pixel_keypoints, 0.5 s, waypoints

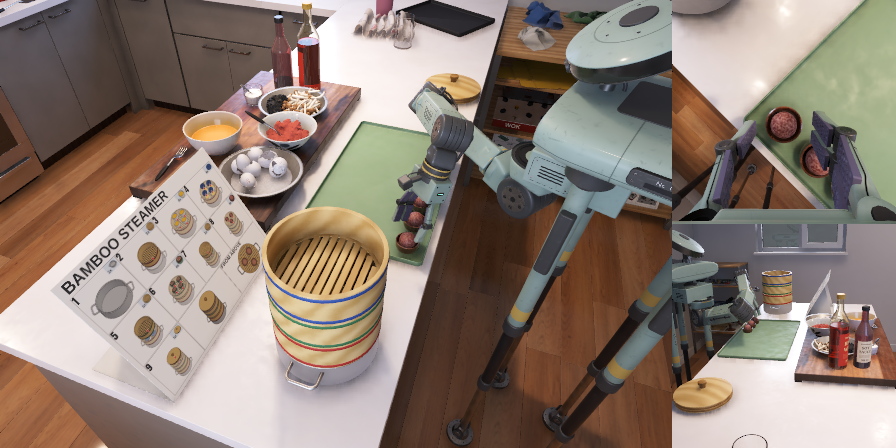R 178 4 1068, -25 78 57, -42 -62 66, 70. Base. Camera 809, 0 -73 -68

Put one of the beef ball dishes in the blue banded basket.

R589459527
